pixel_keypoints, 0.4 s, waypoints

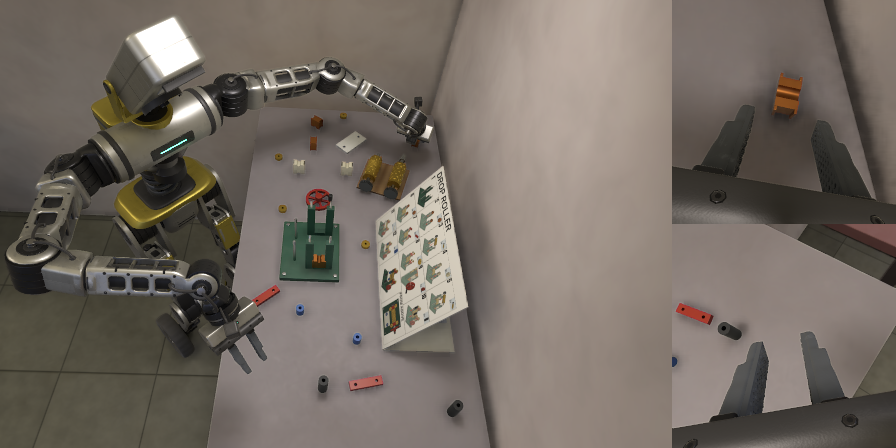R -168 277 942, 37 84 40, -72 53 -44, 29. L 276 -303 1606, 18 4 98, 92 34 -19, 49. Base. Camera 1166, 6 -59 -80

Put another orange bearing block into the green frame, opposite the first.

L578361528 B500500500
